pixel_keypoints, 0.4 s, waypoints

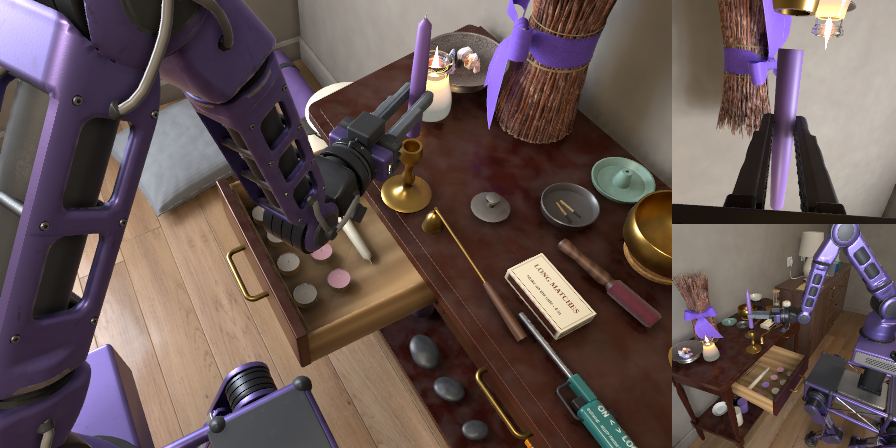R 104 -167 735, 59 -65 48, -81 -46 37, 18. Camera 1451, -3 -60 -80

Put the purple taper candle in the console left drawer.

R527384493584309498571300489
